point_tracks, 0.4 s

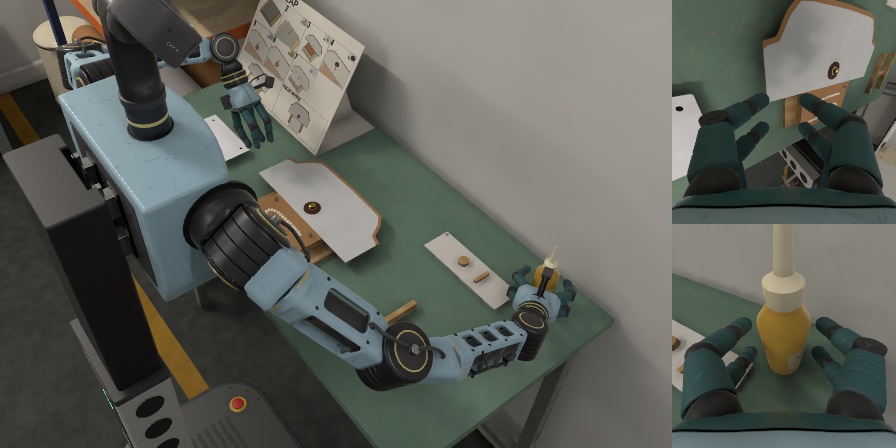R 421 124 1408, 41 -33 85, 90 32 -31, 65, tips 19 -41 131, 19 41 131, -19 41 131, -19 -40 131. L -182 -199 1631, 33 90 29, 49 10 -87, 31, tips 19 24 131, 19 -23 131, -19 -25 132, -19 25 131. Base. Camera 2004, 0 -69 -73
0: (533.0, 309.8, 1.305)
1: (522.1, 276.9, 1.421)
2: (563.8, 291.4, 1.395)
3: (0.019, -0.041, 0.131)
4: (0.019, 0.041, 0.131)
5: (-0.019, 0.041, 0.131)
6: (-0.019, -0.040, 0.131)
10: (238.5, 89.7, 1.596)
11: (261.8, 138.3, 1.609)
12: (253.4, 138.4, 1.653)
13: (0.019, 0.024, 0.131)
14: (0.019, -0.023, 0.131)
15: (-0.019, -0.025, 0.132)
16: (-0.019, 0.025, 0.131)
base: (0.000, 0.000, 0.000)

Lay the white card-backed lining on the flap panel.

0: (527.4, 316.7, 1.267)
1: (521.0, 284.6, 1.380)
2: (554.6, 294.6, 1.358)
3: (0.019, -0.029, 0.131)
4: (0.019, 0.028, 0.131)
5: (-0.019, 0.029, 0.131)
6: (-0.019, -0.028, 0.131)
10: (238.5, 89.6, 1.596)
11: (260.6, 138.3, 1.616)
12: (254.7, 138.3, 1.647)
13: (0.019, 0.019, 0.130)
14: (0.019, -0.017, 0.129)
15: (-0.019, -0.016, 0.129)
16: (-0.019, 0.018, 0.129)
